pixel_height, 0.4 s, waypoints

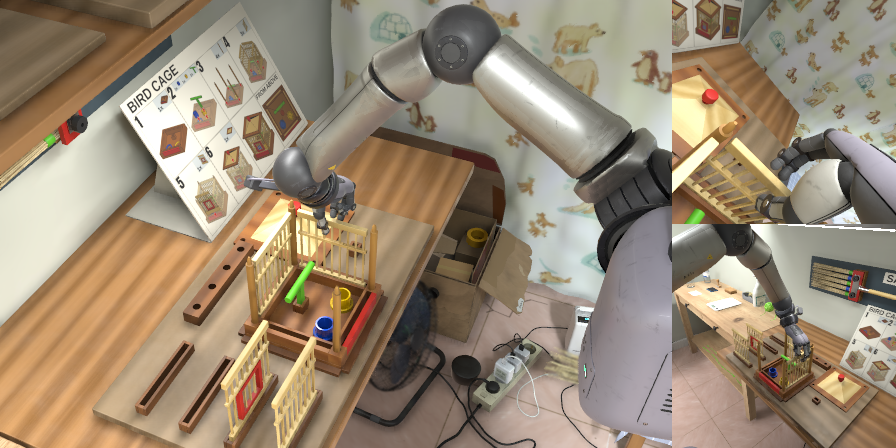R -4 848 949, 4 100 2, 50 -4 86, 25, tips 13 20 105, 20 58 105, 6 57 105, -8 33 55. Base. Camera 1019, 0 67 74, 100 0 0

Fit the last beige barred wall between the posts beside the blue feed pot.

R330215180500500500499t500500500i500500500m500500500r500500500
